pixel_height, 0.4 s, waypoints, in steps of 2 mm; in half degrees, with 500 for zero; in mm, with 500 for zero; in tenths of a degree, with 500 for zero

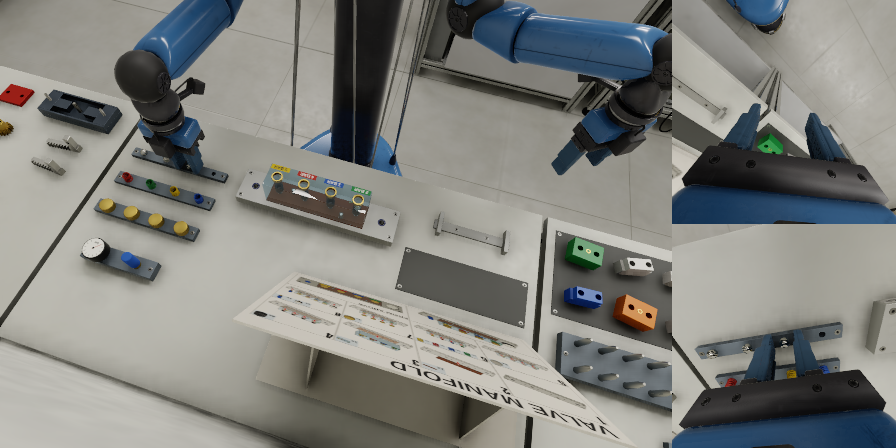R -279 660 457, 0 100 0, 95 0 -30, 28. L 461 568 414, 0 100 0, 95 0 30, 64. Base. Camera 1534, 3 90 44, 100 -3 0

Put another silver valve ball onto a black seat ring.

R187162437500500500475 L577160483 B500500500
